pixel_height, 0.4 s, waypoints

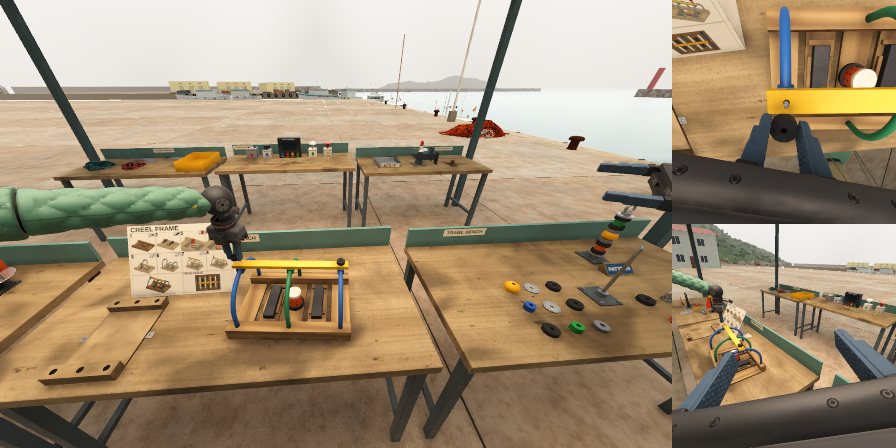R 613 180 480, -81 7 58, 54 -26 80, 110. L -346 489 596, 1 100 0, 97 -1 -25, 29. Base. Head -4 31. Camera 757, 0 52 85, 100 0 0

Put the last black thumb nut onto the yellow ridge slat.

R608180578501499500500 L237256252499500500471 B500500500 E501500
